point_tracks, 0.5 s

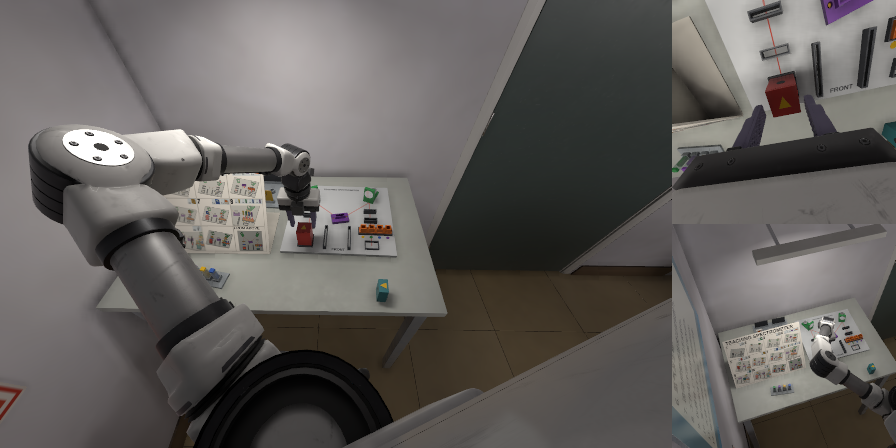R -101 -4 741, 0 66 75, 100 4 -4, 54. Base. Head -20 48. Camera 655, 0 -67 -74
0: (297.5, 192.1, 0.651)
1: (290.2, 221.1, 0.742)
2: (314.2, 222.0, 0.740)
base: (0.000, 0.000, 0.000)
head: (-0.348, 0.836)

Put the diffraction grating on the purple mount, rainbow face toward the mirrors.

0: (296.5, 188.1, 0.640)
1: (290.4, 218.1, 0.732)
2: (312.5, 218.9, 0.729)
head: (-0.350, 0.837)
